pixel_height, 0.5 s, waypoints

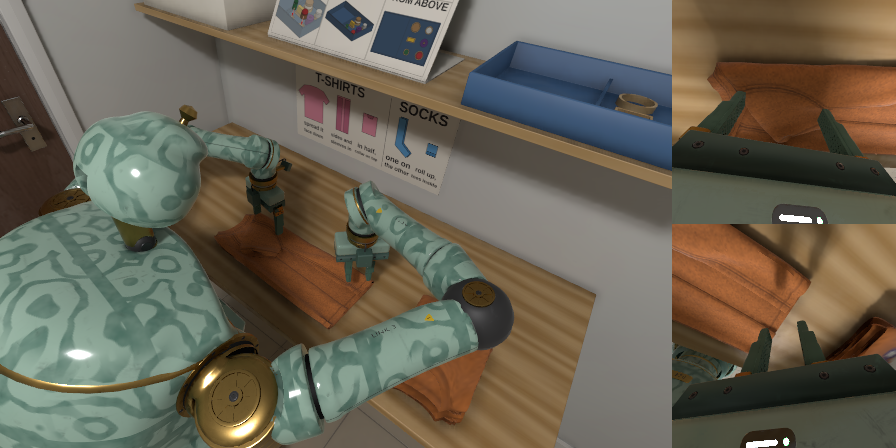R 80 644 533, 2 100 0, 99 -2 11, 35. L -157 668 739, -1 100 0, 66 1 -75, 96. Base. Camera 732, 3 67 74, 100 -4 0

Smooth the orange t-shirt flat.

R358273089500528500500 L271221049500486500504 B500500500
